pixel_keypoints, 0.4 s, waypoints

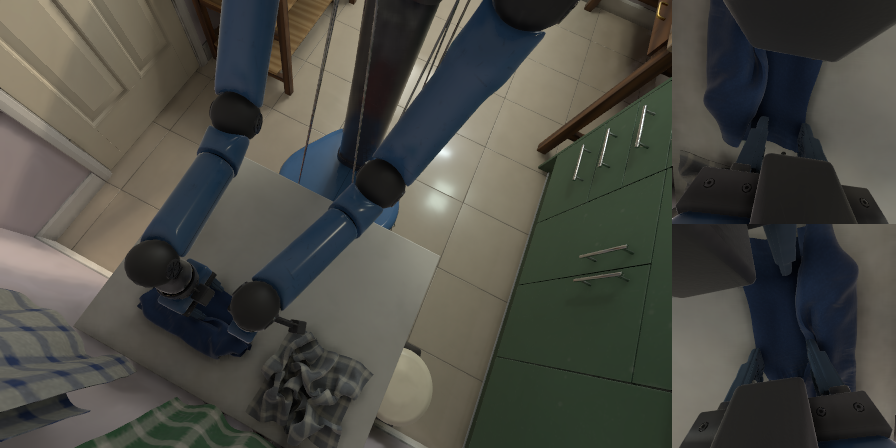R -285 169 680, 2 48 88, -42 80 -43, 57. L -187 210 676, -28 37 89, 43 -78 46, 40. Base. Camera 1521, 8 -30 -95

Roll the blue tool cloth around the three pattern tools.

R346589504380593501361636506 L417632503421625500408658505 B500500500
